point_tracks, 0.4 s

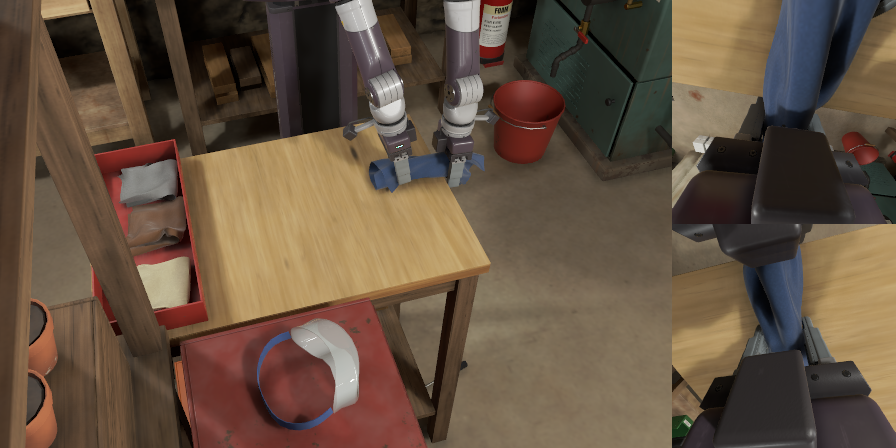R 141 -120 1537, 20 66 72, 24 68 -69, 50. L 254 -113 1573, -3 72 69, -24 -67 70, 47. Base. Camera 1874, -3 -68 -74
0: (390.8, 127.0, 1.451)
1: (394.0, 158.8, 1.561)
2: (403.6, 178.5, 1.513)
10: (455.3, 129.6, 1.490)
11: (442.5, 163.8, 1.596)
12: (452.8, 182.3, 1.550)
base: (0.000, 0.000, 0.000)

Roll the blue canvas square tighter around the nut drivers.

0: (389.7, 127.5, 1.450)
1: (394.1, 159.7, 1.559)
2: (402.9, 177.9, 1.514)
10: (455.0, 123.9, 1.478)
11: (443.4, 159.4, 1.582)
12: (453.0, 176.4, 1.539)
